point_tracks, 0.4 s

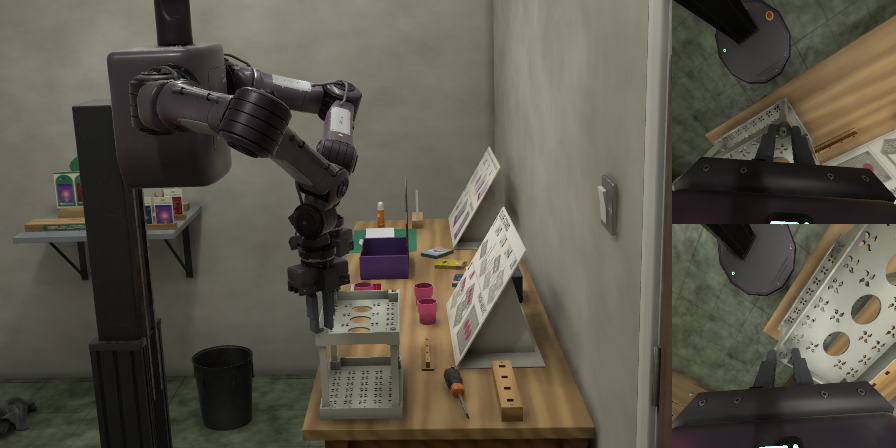R -27 191 1745, 6 97 24, 82 -18 54, 21. L -11 136 1973, 5 97 23, 66 -20 72, 21. Base. Camera 787, -5 -97 -23
0: (316.8, 262.5, 1.716)
1: (311.6, 325.4, 1.734)
2: (329.6, 320.3, 1.756)
10: (327.2, 231.9, 1.946)
11: (336.2, 283.3, 1.988)
12: (323.7, 288.2, 1.959)
base: (0.000, 0.000, 0.000)

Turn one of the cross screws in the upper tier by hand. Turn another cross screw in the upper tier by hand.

0: (316.9, 262.7, 1.716)
1: (316.7, 324.6, 1.737)
2: (323.6, 321.5, 1.752)
10: (326.7, 232.0, 1.945)
11: (331.6, 284.5, 1.981)
12: (327.5, 287.2, 1.964)
